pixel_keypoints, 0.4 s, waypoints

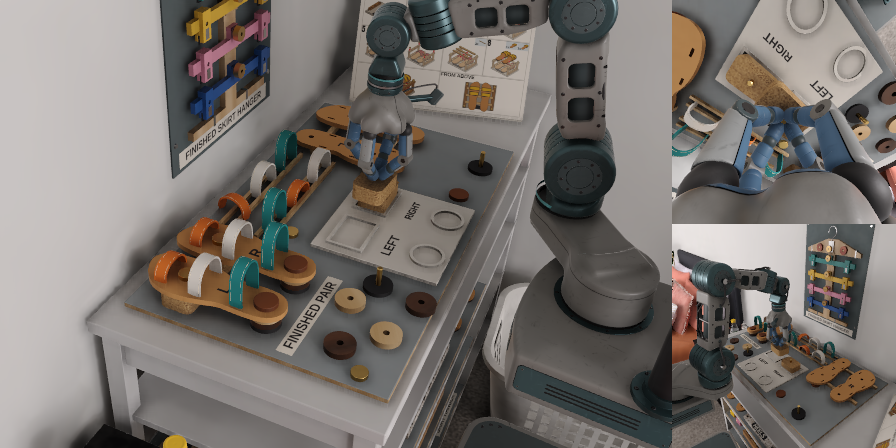R 71 -96 1411, -6 81 59, -45 50 -73, 5, tips 0 -13 156, 12 0 155, 0 11 155, -11 0 155. Base. Camera 876, 6 -81 -59

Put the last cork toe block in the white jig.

R524378490521462489516471491t500508496i488500493m501488492r511500494 B500500500
